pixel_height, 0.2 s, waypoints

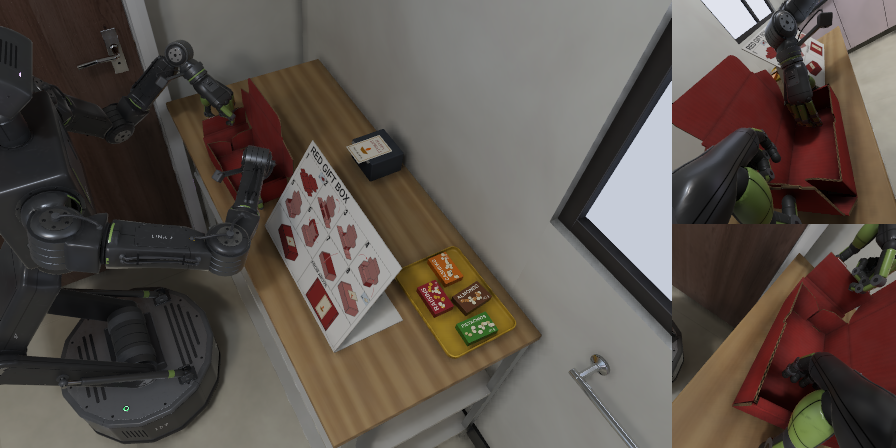R -201 1163 1001, 12 99 -11, -37 15 92, 85, tips 14 -3 125, 21 96 126, 4 97 125, -12 97 121, -28 97 106. L -308 1073 1196, 13 99 -8, -83 15 54, 27, tips 16 -17 106, 16 -77 108, 6 -43 74, -10 -40 66, -21 -40 59. Base. Camera 1188, 2 79 61, 100 -3 0

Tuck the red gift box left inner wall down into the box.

R254195016497500499505t500500500i501510498m499499501r500500500l500500500 L217118129500500500499t501500500i500500500m500500500r500500500l500500500 B500500500
